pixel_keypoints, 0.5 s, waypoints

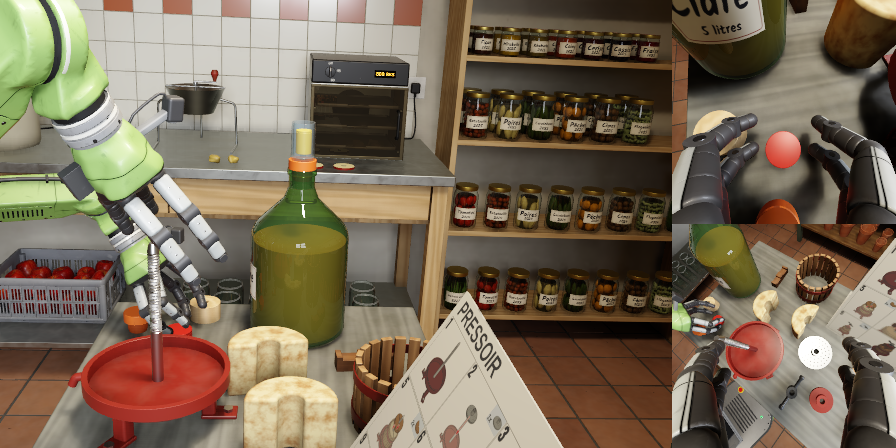R -186 15 737, 30 70 65, 66 34 -67, 126, tips 18 -74 147, 18 74 147, -18 74 147, -18 -74 147. L -262 158 1151, 54 83 16, -18 30 -94, 59, tips 18 38 147, 18 -38 147, -18 -38 147, -18 38 146. Camera 564, 5 -95 -31

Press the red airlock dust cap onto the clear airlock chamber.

R277395500302486500367556500 L308565505341660513355637499t500491500i500508500m500508500r500492500
